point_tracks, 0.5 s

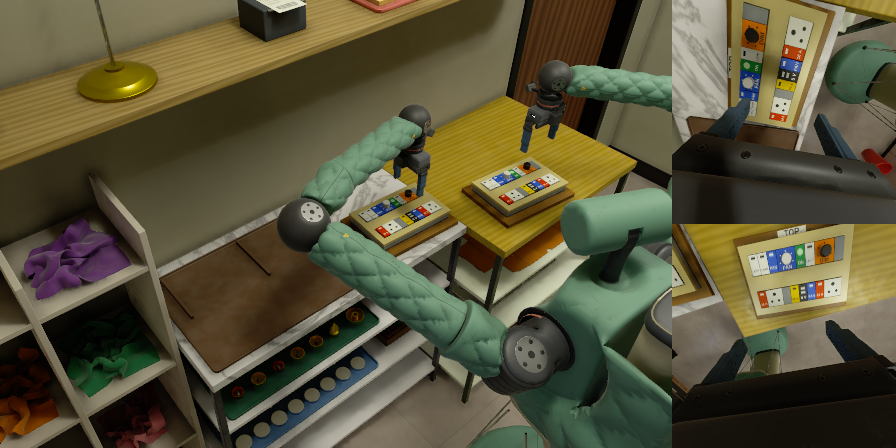R 595 -244 1813, 0 75 66, 81 -39 44, 110. L 209 -119 1777, 0 74 67, 58 54 -60, 90. Base. Camera 2130, 0 -75 -67
0: (546.5, 104.5, 1.733)
1: (522.2, 147.6, 1.785)
2: (551.8, 133.0, 1.842)
10: (410.8, 147.4, 1.696)
11: (420.0, 191.5, 1.743)
12: (395.2, 172.3, 1.810)
base: (0.000, 0.000, 0.000)

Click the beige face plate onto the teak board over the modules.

0: (546.4, 104.5, 1.735)
1: (522.2, 147.5, 1.786)
2: (551.7, 133.0, 1.843)
10: (411.8, 148.8, 1.693)
11: (421.1, 193.0, 1.740)
12: (396.1, 173.9, 1.807)
